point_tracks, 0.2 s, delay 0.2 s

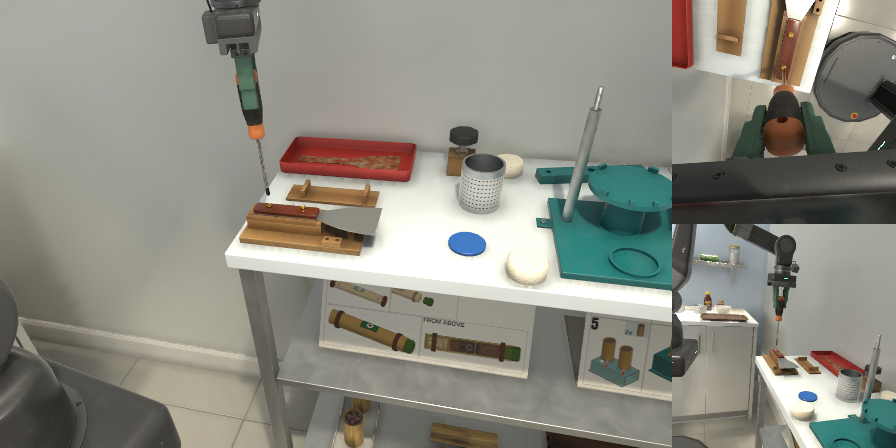R -120 -183 713, 6 82 57, 7 57 -82, 31. Base. Camera 492, -5 -82 -58
0: (235.6, 3.5, 0.644)
1: (251.1, 87.6, 0.734)
2: (248.7, 100.6, 0.692)
base: (0.000, 0.000, 0.000)

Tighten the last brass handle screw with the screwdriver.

0: (236.8, 3.8, 0.643)
1: (250.1, 89.0, 0.729)
2: (251.8, 99.4, 0.696)
